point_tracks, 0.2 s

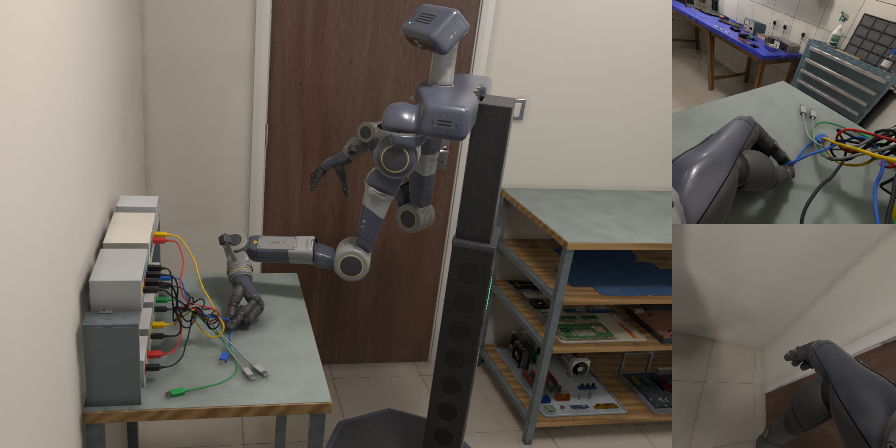R -20 -111 2238, -8 93 36, -95 -18 26, 96, tips 15 -12 123, 21 106 124, 4 106 125, -13 107 122, -28 104 102. L -245 238 1603, -42 77 -48, -88 -23 41, 0, tips 14 -41 125, 17 -50 125, 6 -44 65, -10 -42 58, -22 -41 53. Base. Camera 834, 8 -93 -36
0: (331.7, 153.8, 2.196)
1: (345.8, 192.1, 2.224)
2: (312.4, 186.3, 2.253)
3: (0.015, -0.012, 0.123)
4: (0.021, 0.106, 0.124)
5: (0.004, 0.106, 0.125)
6: (-0.013, 0.107, 0.122)
7: (-0.028, 0.104, 0.102)
10: (254.9, 282.8, 1.660)
11: (227.2, 323.1, 1.607)
12: (234.2, 325.6, 1.599)
13: (0.014, -0.041, 0.125)
14: (0.017, -0.050, 0.125)
15: (0.006, -0.044, 0.065)
16: (-0.010, -0.042, 0.058)
17: (-0.022, -0.041, 0.053)
base: (0.000, 0.000, 0.000)

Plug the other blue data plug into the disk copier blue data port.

0: (331.7, 153.8, 2.196)
1: (345.8, 192.1, 2.224)
2: (312.3, 186.3, 2.253)
10: (255.1, 281.2, 1.668)
11: (228.3, 321.7, 1.615)
12: (235.4, 324.1, 1.607)
13: (0.016, -0.049, 0.123)
14: (0.018, -0.044, 0.124)
15: (0.006, -0.044, 0.067)
16: (-0.010, -0.041, 0.060)
17: (-0.022, -0.040, 0.055)
